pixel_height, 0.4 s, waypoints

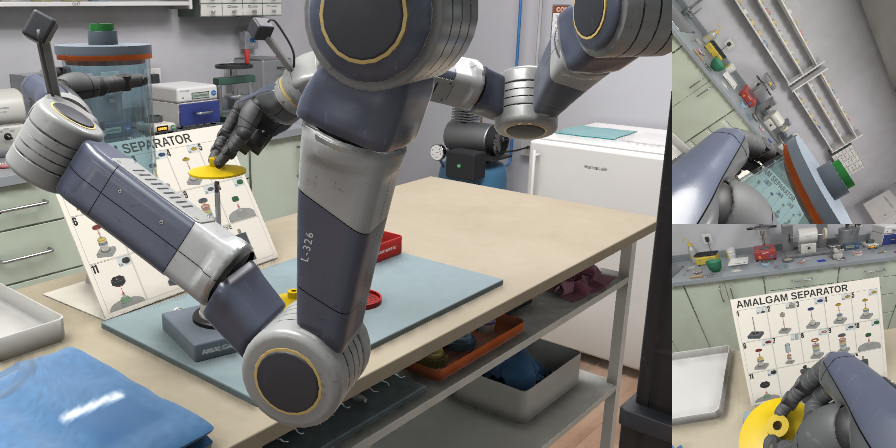R -172 221 1115, -59 77 -26, -39 1 92, 8, tips 15 29 124, 16 60 125, 7 45 62, -10 42 56, -21 41 51. L -282 90 930, 38 -12 92, 92 0 -39, 94, tips 15 7 124, 20 -101 126, 4 -102 126, -13 -102 122, -28 -103 103. Base. Camera 515, 0 28 96, 100 0 0

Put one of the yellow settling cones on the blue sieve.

R217161287499500501492t502515496i502486495m500500500r500500500l500500500 L097077427500500500485t502462502i500518503m500512501r500506501l500499500 B500500500
